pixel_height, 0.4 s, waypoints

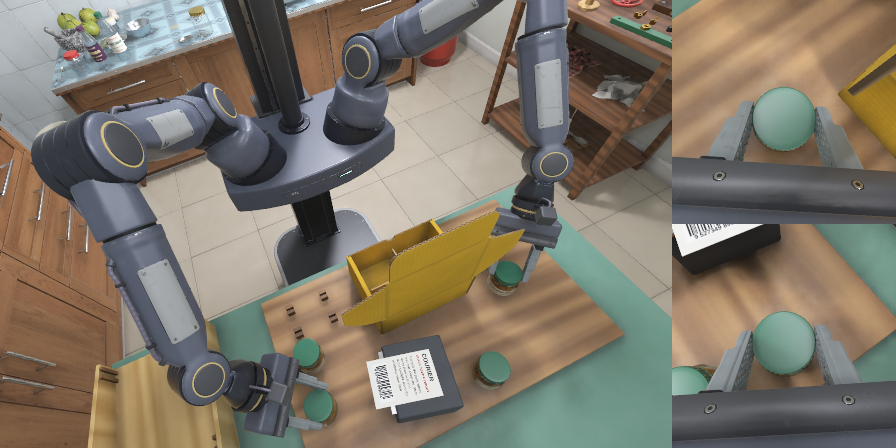R -110 644 71, 61 79 -9, -15 0 -99, 50. L 277 646 306, -22 79 -57, -93 0 36, 50. Base. Camera 719, -10 82 57, 99 12 0

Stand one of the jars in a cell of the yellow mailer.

R307389159500500500489 L515228161500497500489 B500500500
